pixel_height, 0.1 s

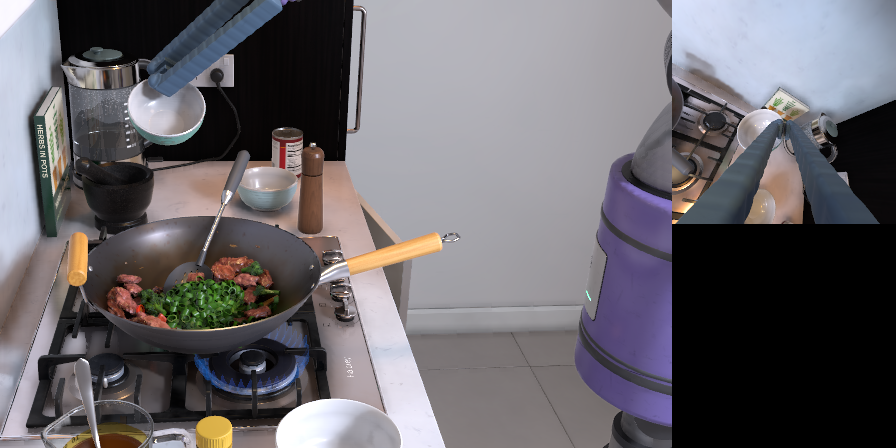R -269 417 1435, -71 67 21, -20 -49 85, 3. Camera 702, 2 43 90, 100 -5 0

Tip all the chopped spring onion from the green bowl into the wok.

R173074274484521500497
